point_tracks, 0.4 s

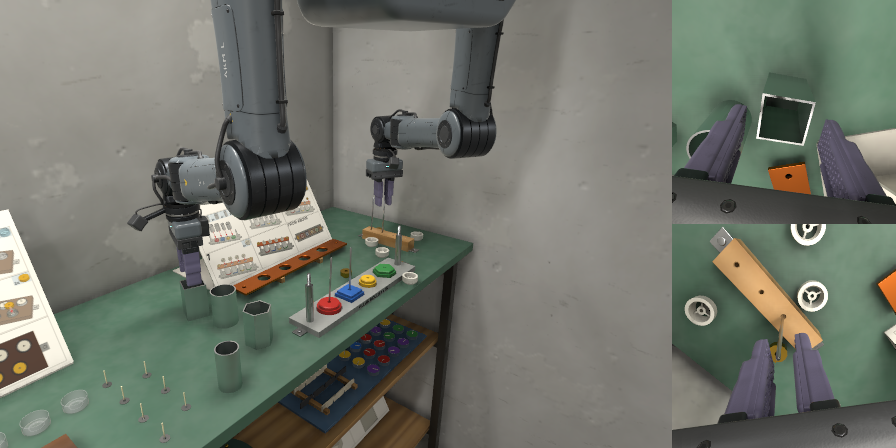R 138 -68 1289, 0 94 35, -93 13 -33, 20. L -305 101 924, 0 94 35, -48 -31 82, 62. Base. Camera 521, 0 -94 -35
0: (383.7, 159.3, 1.247)
1: (388.4, 199.1, 1.296)
2: (376.0, 200.6, 1.282)
10: (182.2, 217.1, 0.882)
11: (185.1, 263.5, 0.958)
12: (193.5, 279.0, 0.890)
base: (0.000, 0.000, 0.000)

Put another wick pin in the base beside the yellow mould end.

0: (383.7, 162.5, 1.250)
1: (388.3, 202.0, 1.299)
2: (375.9, 203.6, 1.285)
10: (182.4, 217.0, 0.882)
11: (185.2, 263.5, 0.958)
12: (193.5, 279.0, 0.891)
